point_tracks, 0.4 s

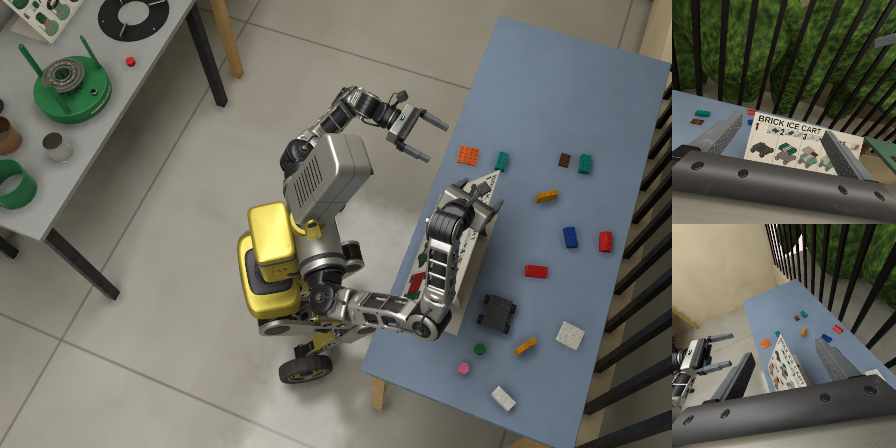R 336 -71 1531, 52 -37 77, 79 54 -28, 84. L 268 -221 1792, 86 49 -9, -48 76 -44, 110. Base. Camera 1914, -4 -42 -91
0: (460.5, 210.8, 1.439)
1: (461.2, 180.6, 1.546)
2: (499.6, 204.3, 1.517)
10: (395.2, 120.0, 1.803)
11: (423.7, 158.5, 1.764)
12: (443.7, 124.6, 1.821)
base: (0.000, 0.000, 0.000)

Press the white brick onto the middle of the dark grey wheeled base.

0: (460.7, 210.5, 1.439)
1: (461.3, 180.3, 1.546)
2: (499.8, 204.0, 1.516)
10: (394.8, 119.8, 1.804)
11: (423.3, 158.2, 1.764)
12: (443.3, 124.3, 1.821)
base: (0.019, -0.001, -0.045)
